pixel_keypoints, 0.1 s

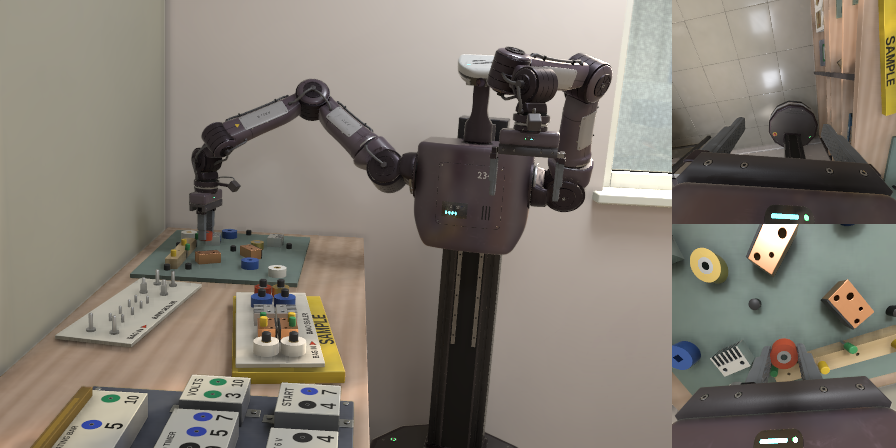R -361 28 2062, -5 97 22, -28 20 -94, 36. L 371 -63 1464, -5 97 22, -96 -11 26, 110. Base. Camera 560, 5 -97 -22

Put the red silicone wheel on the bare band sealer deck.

R368435489372497488365502491 L692360500652446500719455500 B500500500
